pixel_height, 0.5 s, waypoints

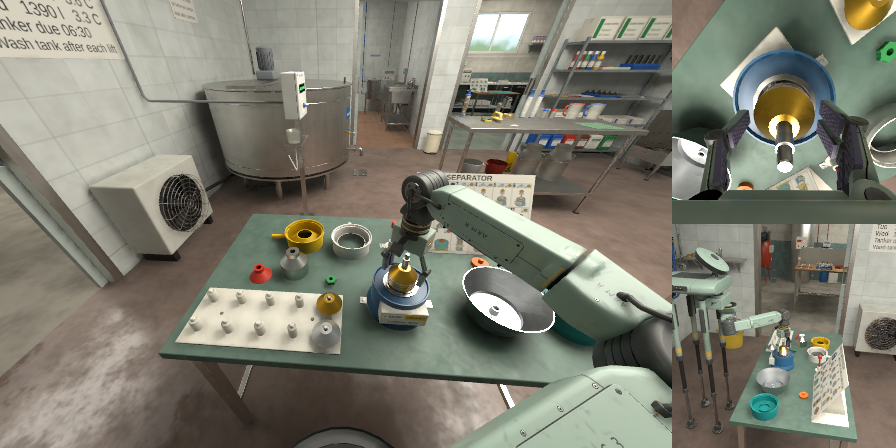R 181 453 414, 0 100 0, -72 0 69, 85. Base. Camera 587, 0 58 81, 100 0 0

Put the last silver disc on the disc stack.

R403261172500499500501 B500500500
